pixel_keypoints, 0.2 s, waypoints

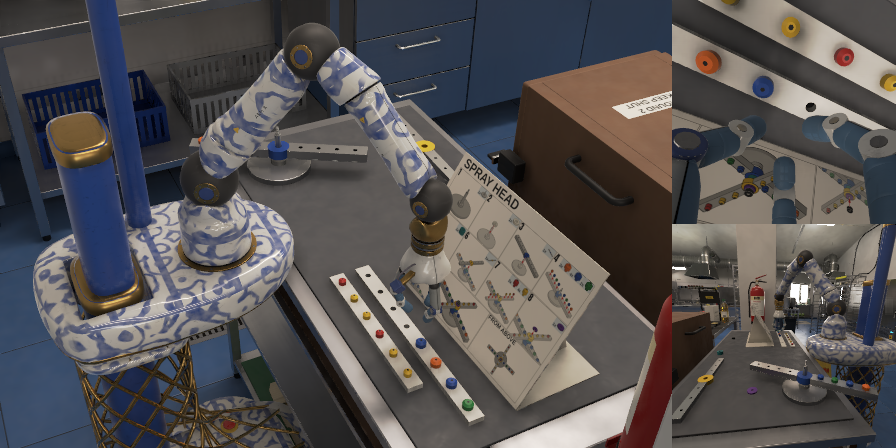R 163 158 1624, 0 79 61, -36 -57 74, 32, tips 0 -24 147, 21 12 146, -21 12 147. Base. Camera 1206, 0 -79 -61

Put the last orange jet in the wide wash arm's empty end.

R597582478600670477587639480t500500500i501500500m499500500 B500500500
